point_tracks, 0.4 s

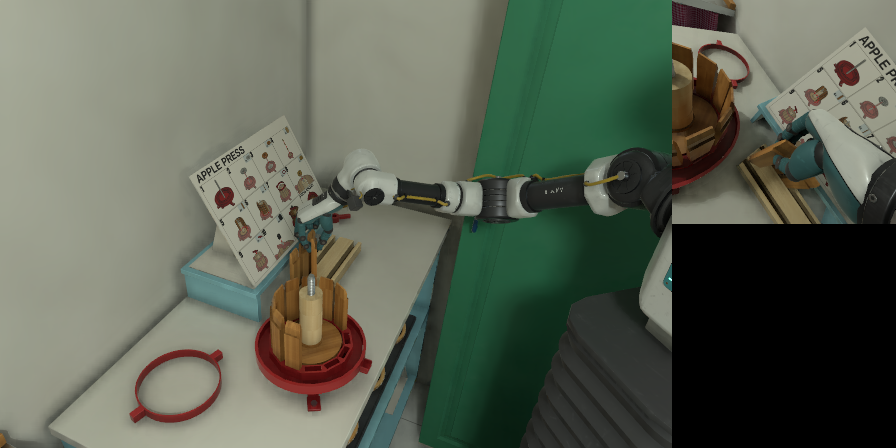R -53 50 1187, -3 84 55, -100 -2 -2, 7, tips 16 34 124, 24 56 125, 7 56 125, -10 40 62, -20 37 57. Base. Camera 1727, 3 -84 -55
0: (312.9, 200.4, 1.121)
1: (318.1, 244.3, 1.187)
2: (306.9, 244.1, 1.186)
3: (0.016, 0.034, 0.124)
4: (0.024, 0.056, 0.125)
5: (0.007, 0.056, 0.125)
6: (-0.010, 0.040, 0.062)
7: (-0.020, 0.037, 0.057)
base: (0.000, 0.000, 0.000)

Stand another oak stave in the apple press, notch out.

0: (332.8, 211.1, 1.056)
1: (339.2, 255.0, 1.127)
2: (330.3, 255.5, 1.126)
3: (0.017, 0.055, 0.116)
4: (0.022, 0.046, 0.122)
5: (0.006, 0.046, 0.120)
7: (-0.019, 0.037, 0.058)
